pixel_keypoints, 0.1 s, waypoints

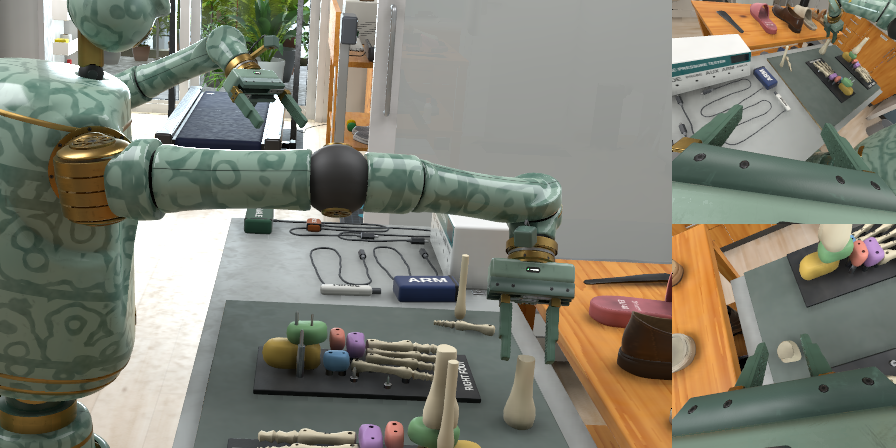R 252 169 1309, -10 94 -33, -99 -8 7, 46. L -108 -198 1902, 54 74 -39, -66 8 -75, 110. Base. Camera 635, 6 -96 -28

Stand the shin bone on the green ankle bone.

R689594507711727507661720507 L411280500 B500500500
